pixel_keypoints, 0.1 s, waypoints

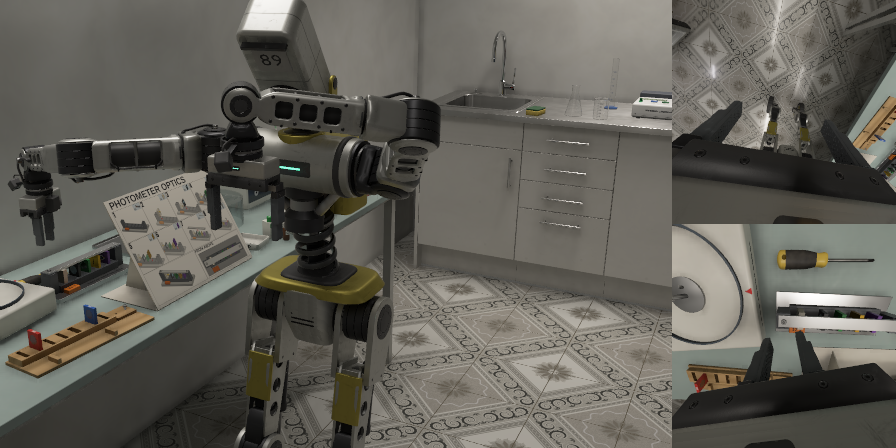R -738 36 1998, 0 95 32, 23 -31 92, 32. L -150 5 1310, 0 95 32, -89 -14 44, 110. Base. Camera 1639, 0 -95 -32

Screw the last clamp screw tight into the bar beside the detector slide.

R206442495208515495215505496 L407399500 B500500500
